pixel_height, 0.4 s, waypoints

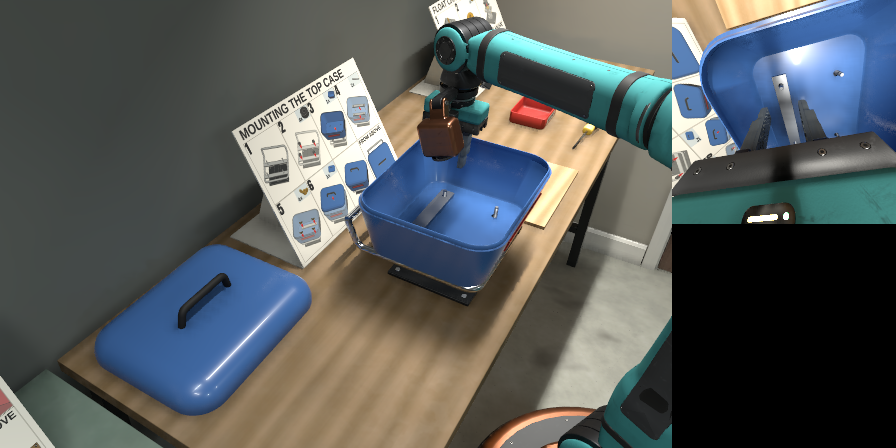R 218 605 1018, -1 100 0, 84 0 -54, 39. Camera 786, 0 60 80, 100 0 0

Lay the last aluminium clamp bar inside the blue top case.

R477118217500500499500
